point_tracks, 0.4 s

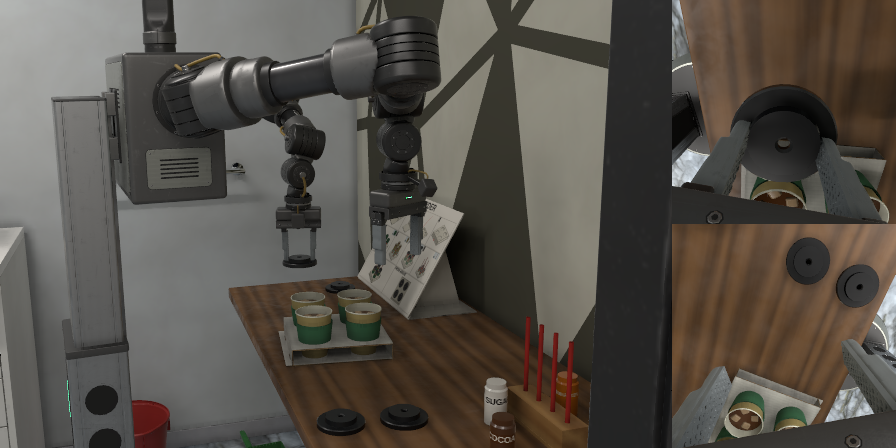R 116 54 1388, 2 98 20, -70 15 -70, 92. L -91 78 1882, 1 98 20, 100 -2 1, 55. Base. Camera 614, -1 -98 -20
0: (397.5, 187.9, 1.364)
1: (416.1, 246.7, 1.427)
2: (377.6, 257.5, 1.349)
10: (297.5, 207.1, 1.858)
11: (313.5, 253.9, 1.882)
12: (283.7, 254.4, 1.882)
base: (0.000, 0.000, 0.000)

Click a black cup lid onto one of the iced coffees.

0: (397.2, 187.8, 1.365)
1: (416.0, 246.7, 1.427)
2: (377.3, 257.4, 1.349)
10: (303.5, 212.4, 1.758)
11: (318.2, 261.8, 1.781)
12: (291.1, 262.3, 1.781)
